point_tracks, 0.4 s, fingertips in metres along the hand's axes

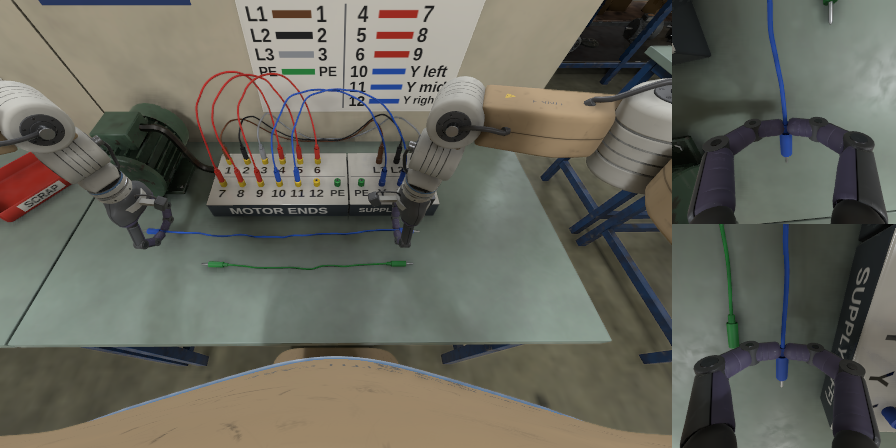R 136 18 617, -8 54 84, -3 -84 54, 1, tips 0 -11 129, 0 7 129. L -387 21 613, 8 54 84, -13 84 -53, 1, tips 0 11 129, 0 -7 129. Base. Head 0 57. Camera 566, 0 -54 -84
0: (411.1, 198.9, 0.516)
1: (395.0, 235.0, 0.611)
2: (393.6, 227.1, 0.622)
3 thumb: (0.000, -0.011, 0.129)
4 index: (0.000, 0.007, 0.129)
10: (126.9, 200.1, 0.513)
11: (163.0, 236.4, 0.608)
12: (167.3, 228.4, 0.619)
13 thumb: (0.000, 0.011, 0.129)
14 index: (0.000, -0.007, 0.129)
base: (0.000, 0.000, 0.000)
head: (-0.001, 0.999)

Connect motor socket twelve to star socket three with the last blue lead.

0: (422.1, 191.8, 0.498)
1: (397.2, 229.6, 0.591)
2: (395.8, 221.9, 0.602)
3 thumb: (0.000, 0.002, 0.121)
4 index: (0.000, -0.012, 0.116)
10: (111.9, 191.7, 0.496)
11: (157.4, 230.7, 0.588)
12: (161.8, 223.0, 0.598)
13 thumb: (0.000, -0.002, 0.120)
14 index: (0.000, 0.013, 0.116)
